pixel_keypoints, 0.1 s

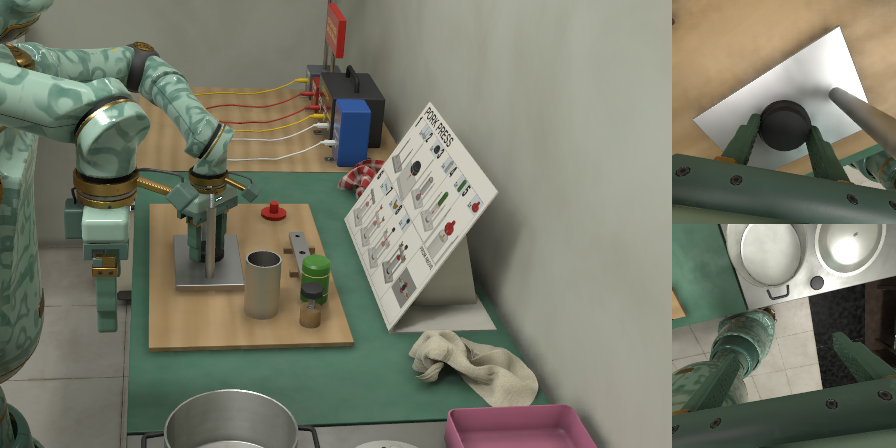R -259 78 1089, -8 89 45, 17 45 -87, 110. L -234 43 1725, -8 89 45, -56 33 -76, 54. Base. Camera 875, 8 -89 -45

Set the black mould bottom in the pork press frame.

L372449502359549504382529500 B500500500
